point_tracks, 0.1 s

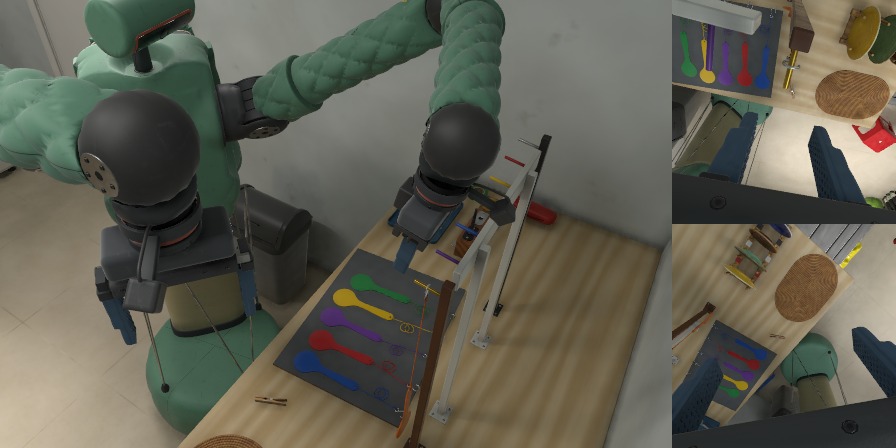R -150 94 558, -1 73 68, -95 20 -22, 110. L 107 40 777, -17 65 74, -54 57 -62, 44. Camera 1120, 0 -73 -68
0: (164.7, 230.2, 0.476)
1: (251.4, 300.0, 0.573)
2: (123.1, 330.2, 0.543)
10: (435.7, 193.6, 0.688)
11: (399.1, 265.0, 0.757)
12: (419.6, 238.0, 0.797)

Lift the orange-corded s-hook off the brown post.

0: (164.1, 230.1, 0.476)
1: (251.1, 299.9, 0.573)
2: (122.8, 330.2, 0.543)
10: (443.2, 205.7, 0.693)
11: (405.9, 274.8, 0.763)
12: (426.2, 247.4, 0.802)
